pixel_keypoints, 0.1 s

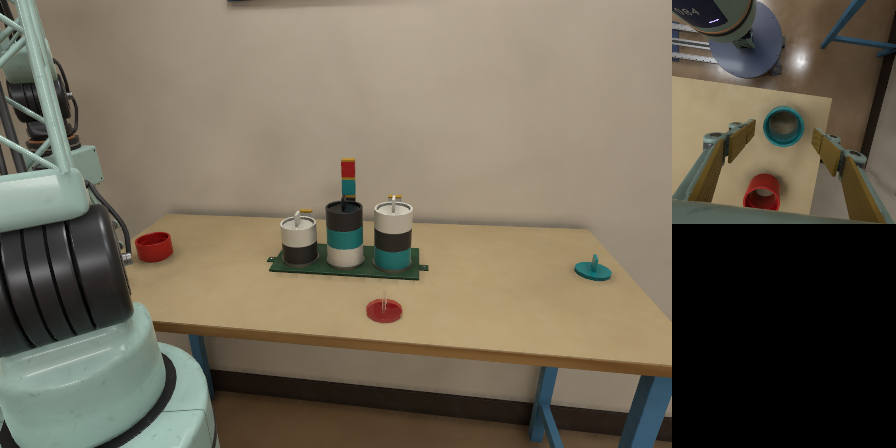R -544 73 927, 3 92 40, -98 -4 18, 110. Base. Camera 1289, -3 -92 -39

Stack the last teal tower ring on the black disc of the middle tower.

R240484508 B500500500
